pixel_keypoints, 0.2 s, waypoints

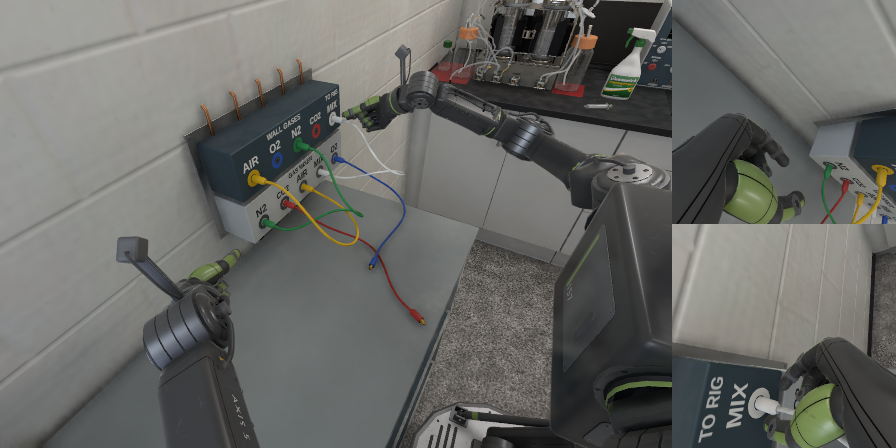R 36 -294 935, -94 18 28, 26 -12 96, 17, tips 15 24 124, 15 70 125, 6 43 74, -10 41 66, -22 39 59. L -181 61 561, 29 -42 86, 77 -43 -47, 17, tips 15 -24 124, 15 -69 125, 7 -43 74, -10 -40 66, -21 -39 59. Base. Camera 694, -4 -75 -66

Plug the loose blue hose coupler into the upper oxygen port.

R567311485520328481525333490t500500500i500500500m500500500r500500500l501500499 L338623501396548501382561501t500500500i499500500m500500500r500500499l500500500 B500500500
